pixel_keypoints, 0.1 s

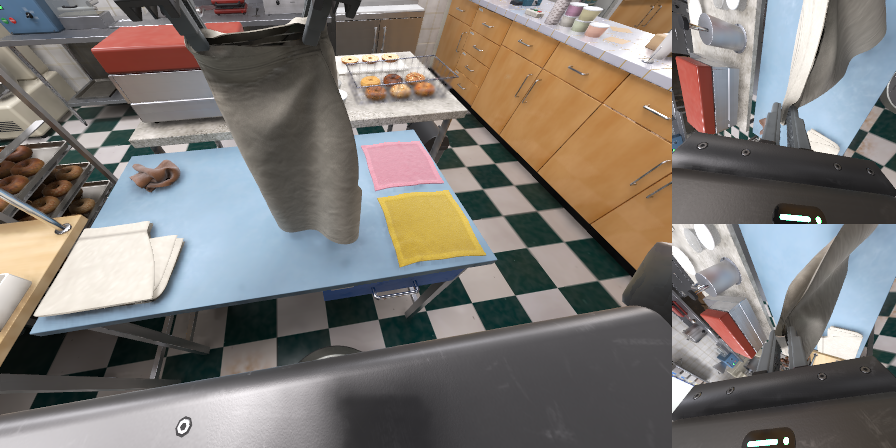R -35 -269 306, -35 9 93, 13 99 -4, 12. L -182 -250 293, -3 4 100, 12 99 -4, 10. Base. Head -9 54. Camera 1446, 0 -58 -81

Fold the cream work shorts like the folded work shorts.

R507089500472191500475220500 L269085501362228501359200500 B500500500 E501500
